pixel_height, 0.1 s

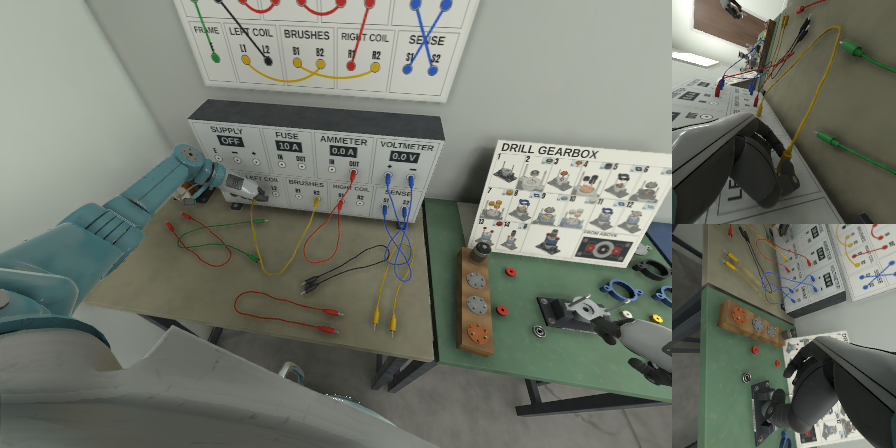R 468 455 104, 35 92 19, -47 0 88, 11, tips 18 28 106, 17 66 108, 6 43 74. L -243 553 557, 11 87 48, -98 0 22, 2, tips 18 -34 106, 19 -57 107, 6 -45 63. Base. Head 21 51. Camera 618, 0 77 64, 100 0 0

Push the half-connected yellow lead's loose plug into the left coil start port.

R619350163500500500501t500500500i500500499m500500500 L257197066500501500498t501481489i504518488m500500501 B500500500
